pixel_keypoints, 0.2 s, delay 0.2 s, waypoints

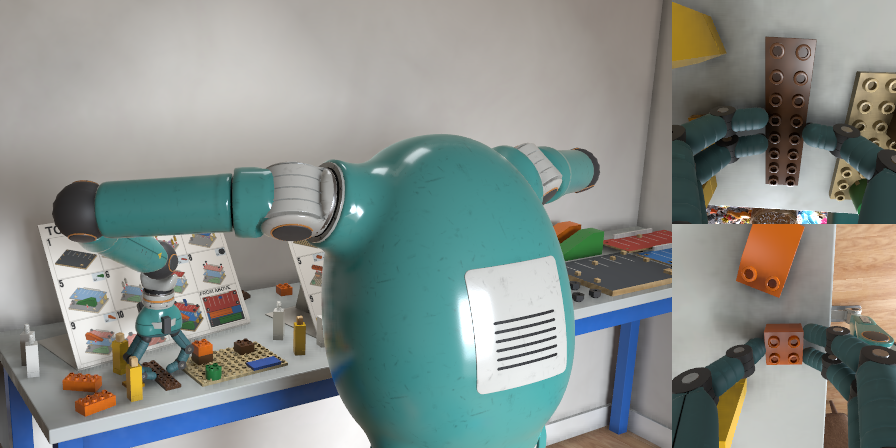R 234 221 1945, -2 97 24, 51 22 -83, 29, tips 0 -23 146, 12 23 147, -12 22 147. L -342 294 1677, -4 97 26, 83 -11 55, 25, tips 0 23 129, 12 -20 130, -12 -20 131. Base. Camera 714, 3 -97 -25

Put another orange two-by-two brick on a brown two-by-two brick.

R606569500598640497607648503t500504498i500498500m500496498 L323637500331721498317727502t500496499i500502499m500503499 B500500500
